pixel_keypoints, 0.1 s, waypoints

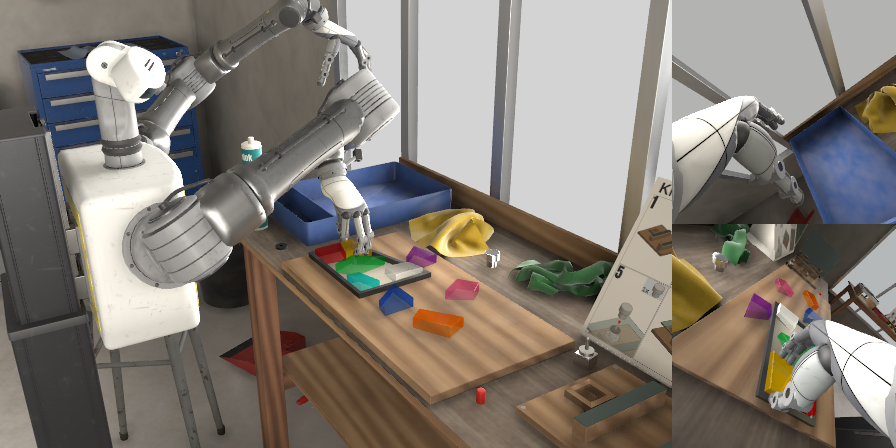R 37 42 1538, 1 92 40, 46 35 -82, 55, tips 12 13 134, 26 86 136, 7 83 136, -11 47 60. L 22 -358 1744, 4 92 39, -90 20 -39, 104, tips 9 10 133, 25 -112 135, 6 -113 135, -11 -113 131. Camera 688, -4 -92 -39

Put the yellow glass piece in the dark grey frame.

R516451500507517502526538498t499496500i500505500m500505500r500500500 L506207500485286500530277500
